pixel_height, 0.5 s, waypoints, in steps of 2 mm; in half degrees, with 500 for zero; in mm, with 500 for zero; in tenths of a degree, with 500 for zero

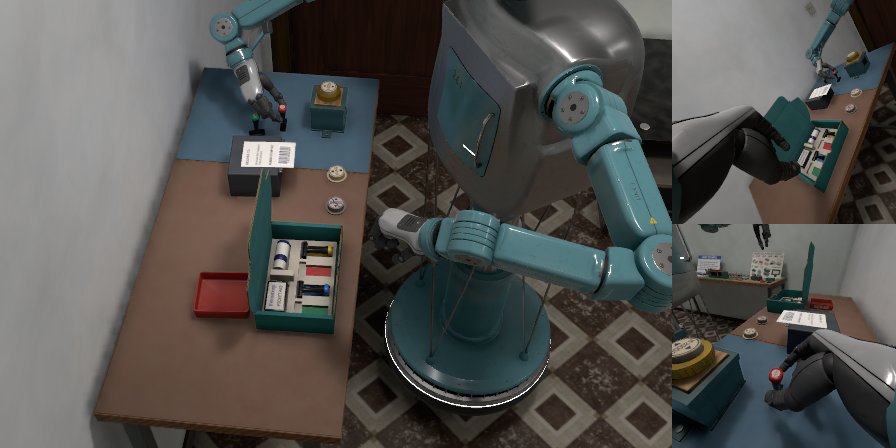R -132 1312 1419, 62 78 -7, -12 0 -99, 21, tips 15 21 125, 15 72 126, 6 44 74. L 89 1109 853, -21 97 15, 78 26 -57, 11, tips 15 -28 124, 15 -66 126, 6 -44 74. Base. Camera 2213, 0 77 63, 100 0 0

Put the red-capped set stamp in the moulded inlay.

R280112447500500500486t500509500i500489500m500500500 L388249551500500500499t500500500i500500500m500500500 B500500500
